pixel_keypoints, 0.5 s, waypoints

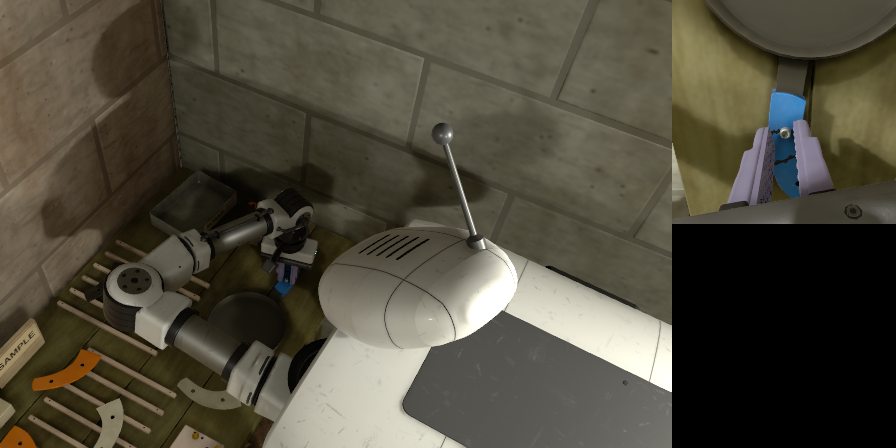R -108 115 1477, -10 65 75, -97 -24 7, 17. Base. Camera 1237, 9 -65 -76

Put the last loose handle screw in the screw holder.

R453528504455580504445576503 B500500500
